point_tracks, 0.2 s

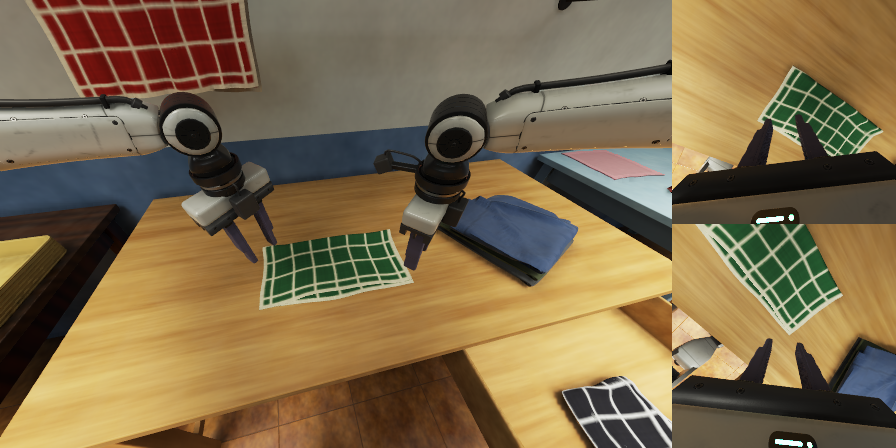R 164 61 456, 9 66 74, 59 -64 50, 45. L -157 49 469, 9 66 74, 60 -63 49, 43. Base. Head 0 42. Camera 1288, 0 -74 -67
0: (428.5, 211.4, 0.367)
1: (408.6, 264.4, 0.440)
2: (421.6, 241.9, 0.472)
10: (236.4, 204.8, 0.380)
11: (271.2, 236.5, 0.485)
12: (248.3, 256.8, 0.454)
base: (0.000, 0.000, 0.000)
head: (-0.002, 0.734)

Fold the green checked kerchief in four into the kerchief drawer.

0: (422.0, 212.4, 0.368)
1: (401.8, 264.9, 0.441)
2: (416.5, 243.3, 0.473)
10: (244.7, 200.9, 0.392)
11: (277.2, 233.2, 0.496)
12: (253.0, 252.8, 0.464)
